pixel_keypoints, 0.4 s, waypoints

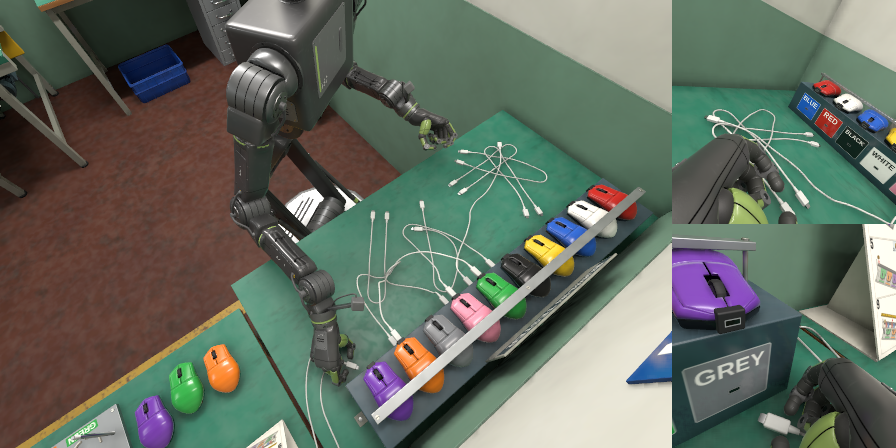R 32 342 789, 49 61 62, -31 79 -53, 11, tips 18 29 106, 17 66 108, 7 44 74, -10 41 66, -21 39 60. L 309 -218 969, 18 98 -1, -98 18 -4, 10, tips 17 -29 106, 17 -65 108, 6 -43 74, -10 -40 66, -21 -39 59. Base. Camera 855, -5 -48 -87

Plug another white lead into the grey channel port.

R487681502514701500510717505t500504501i500493500m500500500r500500500l500500500 L595330500597391500608388500t500501500i500500500m500500500r500500500l501500499 B500500500
